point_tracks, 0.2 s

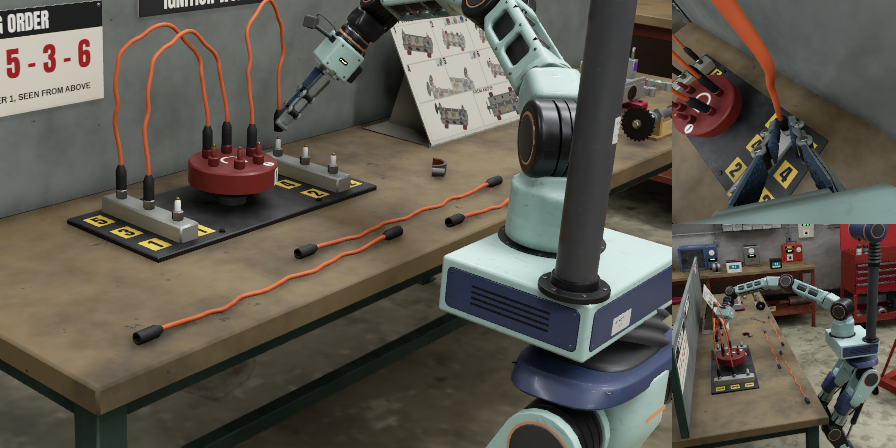R -96 -204 2104, -66 74 15, -19 -36 91, 17. Base. Camera 659, 5 -94 -35
0: (326.3, 68.0, 2.087)
1: (286.3, 118.3, 2.087)
2: (283.4, 113.2, 2.121)
base: (0.000, 0.000, 0.000)

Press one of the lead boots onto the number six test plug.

0: (325.7, 69.5, 2.087)
1: (285.2, 118.8, 2.095)
2: (283.6, 116.0, 2.114)
